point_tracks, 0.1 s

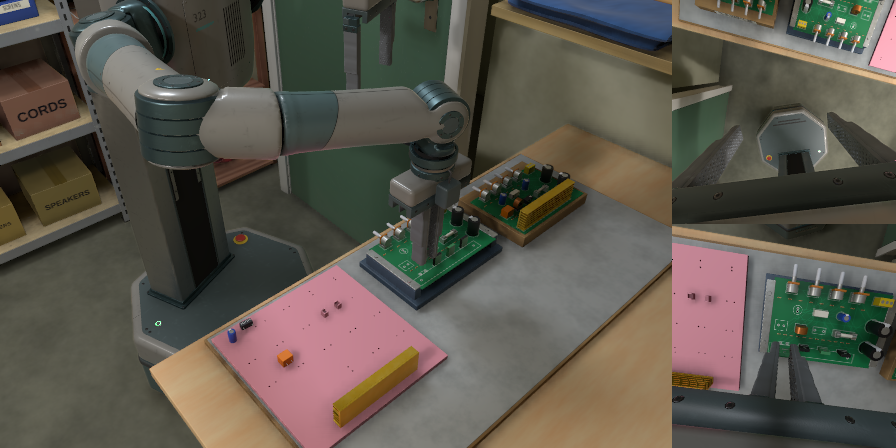R 145 47 976, 3 77 64, 77 -42 48, 15. L 64 -281 1107, 2 77 64, -47 57 -67, 128. Base. Camera 753, -2 -77 -64
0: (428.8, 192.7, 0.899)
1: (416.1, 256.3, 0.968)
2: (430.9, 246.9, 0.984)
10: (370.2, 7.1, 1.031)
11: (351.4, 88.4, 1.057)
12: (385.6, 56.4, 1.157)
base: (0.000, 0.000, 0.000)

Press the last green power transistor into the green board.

0: (428.3, 195.9, 0.904)
1: (418.9, 257.1, 0.975)
2: (427.4, 251.7, 0.985)
10: (370.4, 7.1, 1.031)
11: (351.6, 88.5, 1.057)
12: (385.8, 56.4, 1.157)
